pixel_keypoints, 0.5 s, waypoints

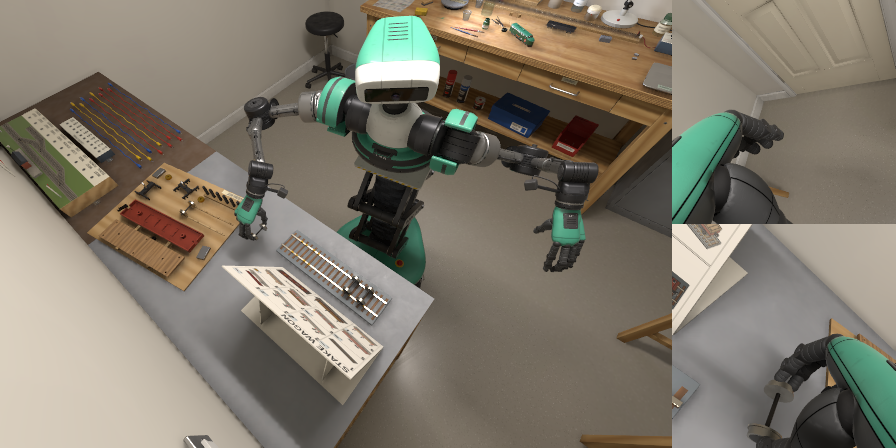R -271 20 1088, 5 55 83, -58 70 -43, 51, tips 15 13 124, 23 78 126, 6 79 125, -10 42 56, -22 42 51. L 573 68 871, 5 54 84, 7 -84 54, 96, tips 15 12 123, 21 -106 124, 4 -106 125, -13 -107 122, -28 -104 102. Base. Camera 1826, -5 -55 -84

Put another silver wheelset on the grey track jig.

R450497461463518462452536467t501518498i499491499m500491498r500500500l501499500 L729500500699508500711564500 B500499500
